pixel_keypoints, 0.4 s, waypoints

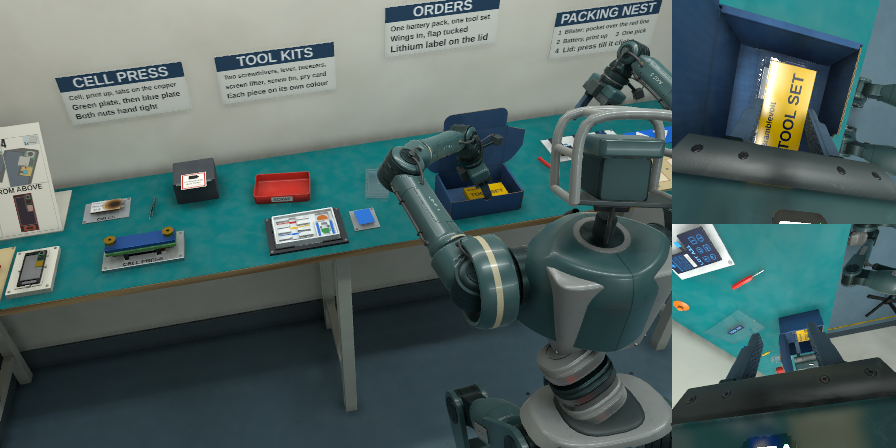R 662 -277 1699, -45 74 50, 19 63 -75, 59. L 412 -91 1736, 43 63 65, 19 64 -74, 54. Base. Camera 1119, -5 -76 -65

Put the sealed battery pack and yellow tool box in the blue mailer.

R771290500736337498748356502 L633409504652469500641439507 B500500500
